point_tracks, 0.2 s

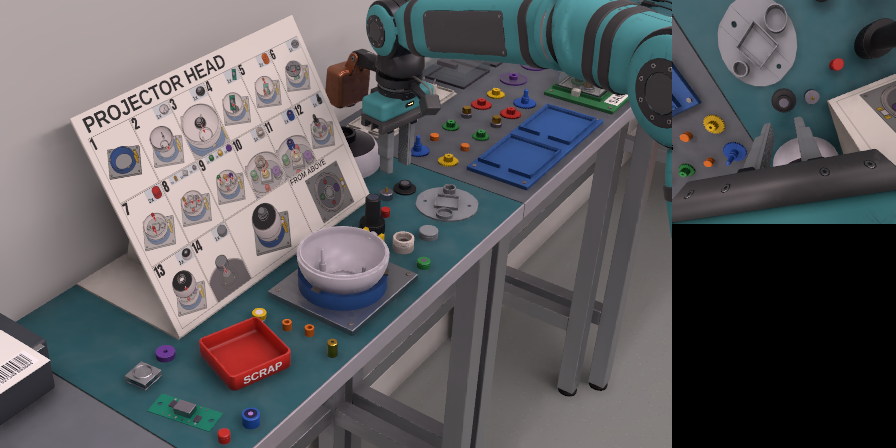R 94 -100 1552, 0 84 55, -73 37 -57, 30. Camera 803, 1 -84 -55
0: (397.5, 89.8, 1.487)
1: (405.6, 154.1, 1.567)
2: (383.3, 164.7, 1.538)

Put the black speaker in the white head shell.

0: (398.9, 89.3, 1.482)
1: (407.1, 154.1, 1.562)
2: (384.5, 164.5, 1.534)
